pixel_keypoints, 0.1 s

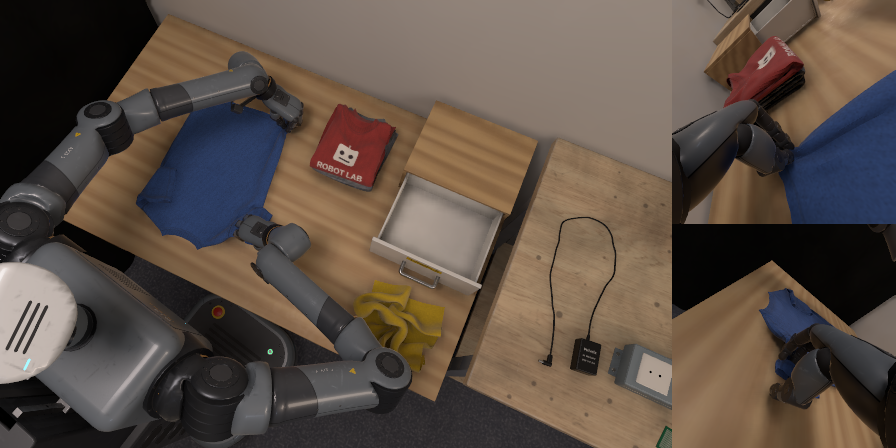R -211 47 1222, -8 25 96, -83 -55 7, 39, tips 17 22 123, 26 78 124, 6 76 124, -15 73 121. L -135 -273 1320, -5 29 96, -95 -30 4, 0, tips 17 -36 123, 24 -50 125, 6 -47 124, -13 -47 121. Base. Camera 1196, 0 -30 -95

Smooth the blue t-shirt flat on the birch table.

R417510502431537502410516501t500491500i500498500m500500500r499502500 L449320500447351500456356500t504473488i499518491m500508495r500500500
